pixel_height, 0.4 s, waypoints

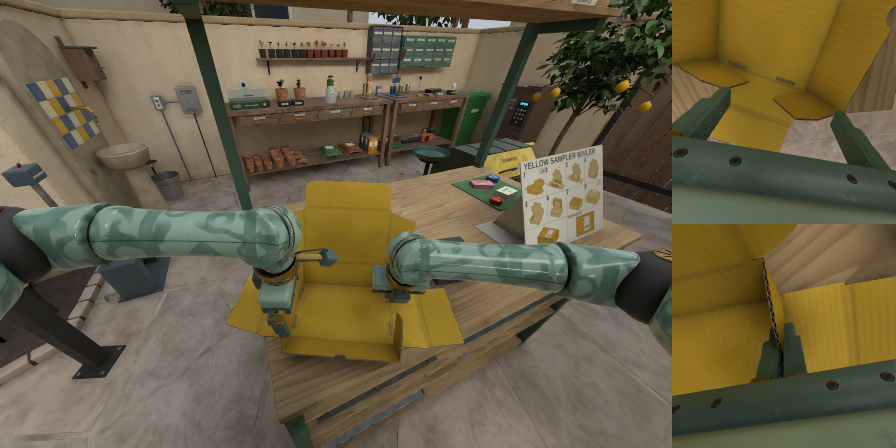R 135 475 342, 1 94 33, 100 0 -4, 2. L -96 406 272, -1 99 15, -2 15 -99, 110. Base. Head 0 37. Camera 513, 0 60 80, 100 0 0

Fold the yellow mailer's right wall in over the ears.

R388294030497499500498 L284303097499500500500 B500500500
